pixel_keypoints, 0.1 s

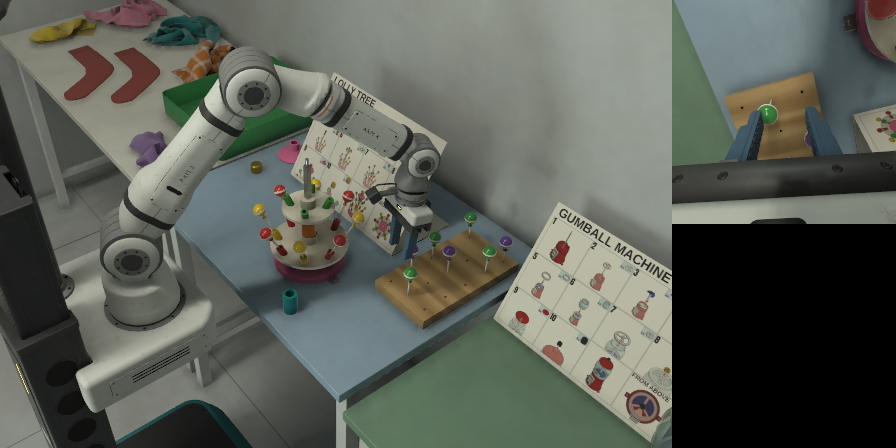R 138 47 1575, -10 81 58, -45 -56 70, 43. Base. Camera 1191, 0 -77 -64

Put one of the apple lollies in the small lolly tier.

R579479497580561499565534499 B500500500
